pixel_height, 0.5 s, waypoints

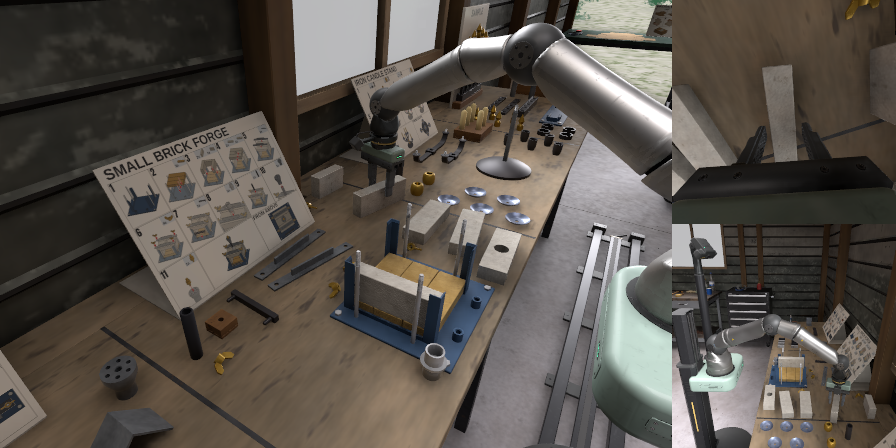R 119 499 1012, 0 100 1, -65 0 76, 50. Base. Camera 556, 0 52 86, 100 0 0

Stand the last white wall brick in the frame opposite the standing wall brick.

R379187055500500500486
